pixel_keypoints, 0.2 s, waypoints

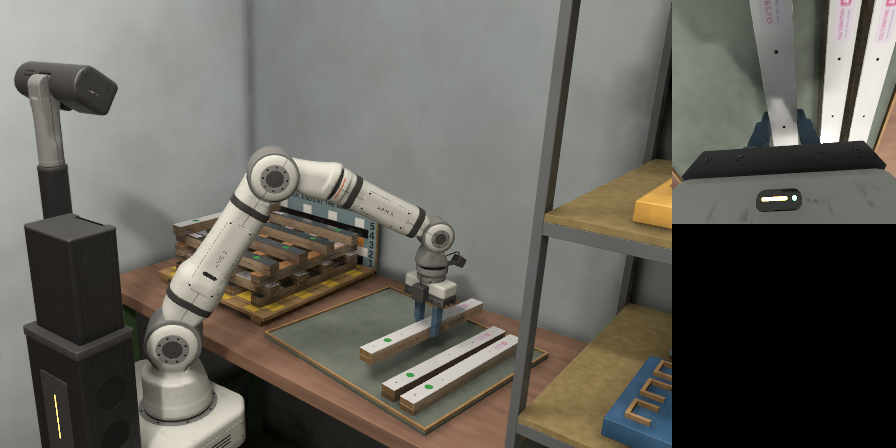R 205 234 1371, -3 95 30, 67 24 -70, 34. Base. Camera 694, 2 -95 -30

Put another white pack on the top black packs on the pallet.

R579552515572623505579628523 B500500500
